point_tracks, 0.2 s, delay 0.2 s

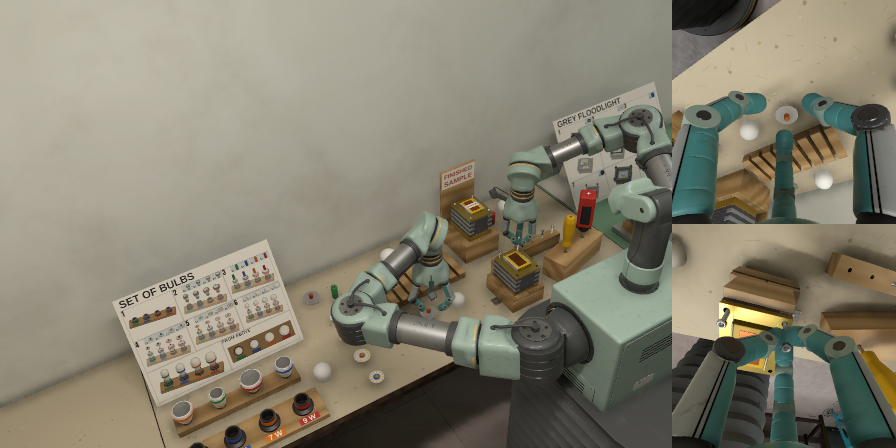R 500 42 1734, 11 77 63, 97 -21 8, 0, tips 0 -6 146, 7 4 146, -7 4 146. L 243 199 1607, 12 77 63, -89 36 -28, 38, tips 0 27 147, 23 -14 147, -24 -13 147. Base. Camera 1344, -12 -77 -63
0: (520.2, 204.1, 1.658)
1: (513.6, 239.2, 1.733)
2: (520.6, 237.6, 1.734)
3: (0.000, -0.006, 0.146)
4: (0.007, 0.004, 0.146)
5: (-0.007, 0.004, 0.146)
10: (429.3, 266.9, 1.531)
11: (420.7, 305.6, 1.599)
12: (440.1, 296.5, 1.615)
13: (0.000, 0.027, 0.147)
14: (0.023, -0.014, 0.147)
15: (-0.024, -0.013, 0.147)
base: (0.000, 0.000, 0.000)

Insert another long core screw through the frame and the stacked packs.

0: (520.3, 203.4, 1.659)
1: (513.7, 238.5, 1.735)
2: (520.6, 237.0, 1.736)
3: (0.000, -0.002, 0.144)
4: (-0.002, 0.001, 0.141)
5: (0.002, 0.001, 0.141)
10: (429.3, 266.9, 1.532)
11: (420.7, 305.6, 1.599)
12: (440.1, 296.5, 1.615)
13: (0.000, 0.027, 0.146)
15: (-0.023, -0.013, 0.147)
